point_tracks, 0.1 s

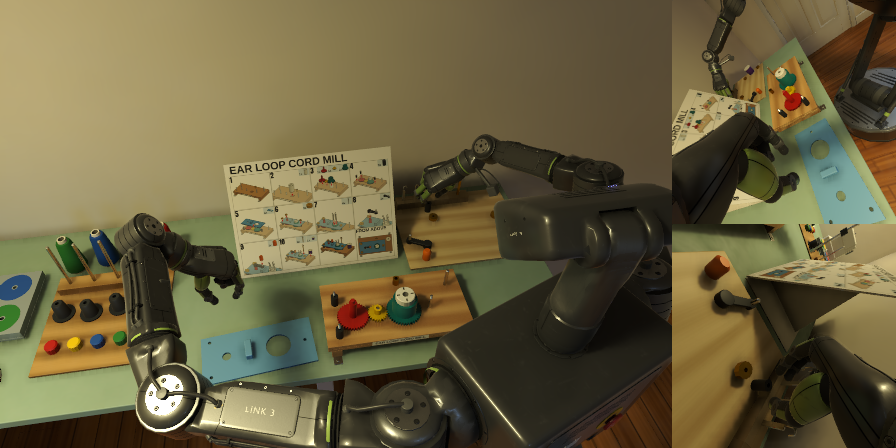R 271 -79 1394, -10 37 92, -95 23 -20, 29, tips 15 25 124, 23 69 125, 6 69 125, -10 40 66, -21 39 60. L -223 146 981, 4 71 70, -95 24 -19, 15, tips 15 -26 124, 15 -68 126, 6 -44 74, -10 -40 66, -21 -39 59. Base. Camera 1770, -3 -70 -71
0: (443.0, 176.0, 1.284)
1: (438.0, 193.5, 1.399)
2: (422.2, 197.3, 1.389)
3: (0.015, 0.025, 0.124)
4: (0.023, 0.069, 0.125)
5: (0.006, 0.069, 0.125)
6: (-0.010, 0.040, 0.066)
7: (-0.021, 0.039, 0.060)
10: (211.4, 256.0, 0.897)
11: (215.3, 297.9, 0.978)
12: (232.8, 293.2, 0.985)
13: (0.015, -0.026, 0.124)
14: (0.015, -0.068, 0.126)
15: (0.006, -0.044, 0.074)
16: (-0.010, -0.040, 0.066)
17: (-0.021, -0.039, 0.059)
base: (0.000, 0.000, 0.000)

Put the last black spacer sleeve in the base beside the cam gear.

0: (442.6, 177.4, 1.287)
1: (437.6, 194.7, 1.403)
2: (421.9, 198.4, 1.393)
7: (-0.021, 0.039, 0.059)
10: (211.4, 256.1, 0.897)
11: (215.4, 298.0, 0.978)
12: (232.8, 293.3, 0.985)
15: (0.006, -0.044, 0.073)
17: (-0.022, -0.039, 0.060)
